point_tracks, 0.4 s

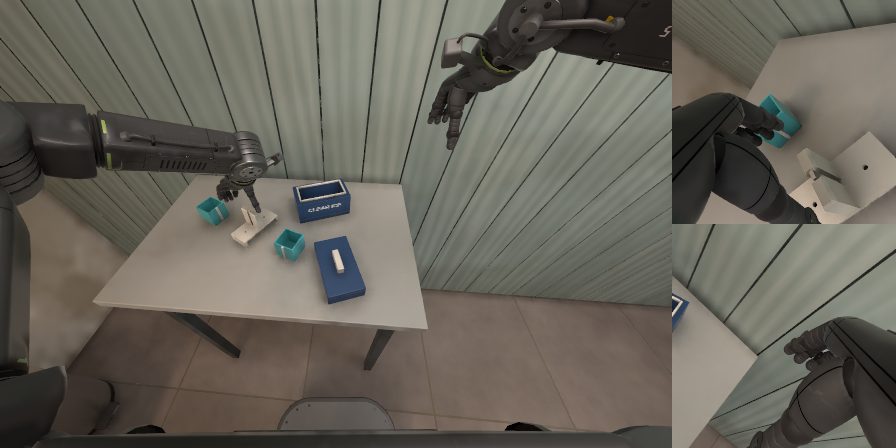R 193 -171 409, 0 67 74, 0 -74 67, 81, tips 13 -10 103, 18 89 104, 3 90 105, -11 90 102, -24 88 86. L -244 -59 602, 0 68 73, 82 42 -39, 81, tips 13 10 103, 18 -89 104, 3 -90 105, -11 -90 102, -24 -88 86. Base. Camera 526, 0 -67 -74
0: (470.0, 46.6, 0.320)
1: (450.5, 142.9, 0.375)
2: (432.6, 117.6, 0.443)
3: (0.013, -0.010, 0.103)
4: (0.018, 0.089, 0.104)
5: (0.003, 0.090, 0.105)
6: (-0.011, 0.090, 0.102)
7: (-0.024, 0.088, 0.086)
10: (228.8, 161.9, 0.514)
11: (257.2, 208.5, 0.583)
12: (232.4, 194.2, 0.622)
13: (0.013, 0.010, 0.103)
14: (0.018, -0.089, 0.104)
15: (0.003, -0.090, 0.105)
16: (-0.011, -0.090, 0.102)
17: (-0.024, -0.088, 0.086)
base: (0.000, 0.000, 0.000)

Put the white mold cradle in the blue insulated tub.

0: (470.4, 46.0, 0.318)
1: (450.6, 142.9, 0.373)
2: (432.6, 117.3, 0.441)
10: (229.8, 162.8, 0.517)
11: (258.3, 208.7, 0.586)
12: (233.0, 194.8, 0.624)
